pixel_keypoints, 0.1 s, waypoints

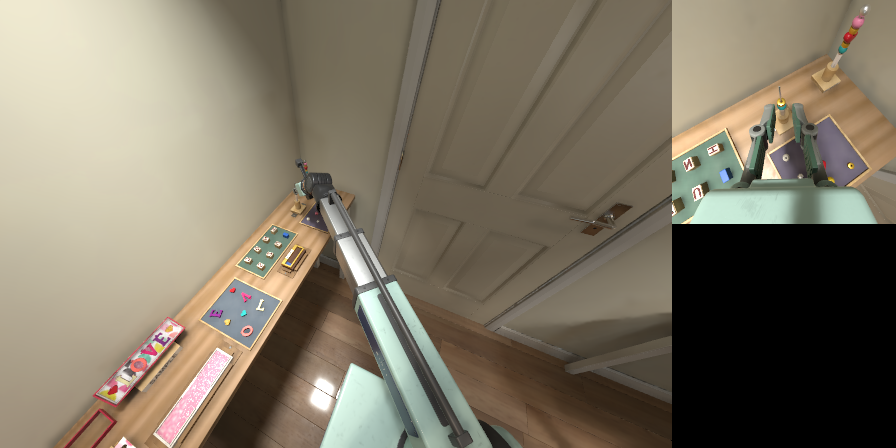R -157 -146 951, -44 -4 90, 82 -43 38, 22. Camera 1569, 0 -67 -74

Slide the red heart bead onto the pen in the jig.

R478440488463453489474445494
